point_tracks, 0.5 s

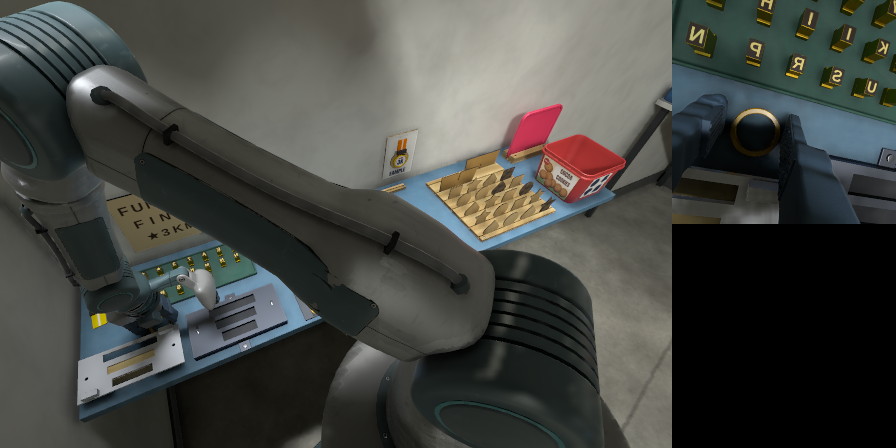R -368 201 792, -3 44 90, 91 -36 20, 53. Base. Camera 733, 0 -68 -73
0: (143.6, 300.8, 0.684)
1: (151.6, 321.0, 0.785)
2: (184.7, 307.4, 0.800)
base: (0.000, 0.000, 0.000)

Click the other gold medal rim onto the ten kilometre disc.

0: (143.8, 300.7, 0.685)
1: (155.0, 319.5, 0.787)
2: (181.6, 308.6, 0.799)
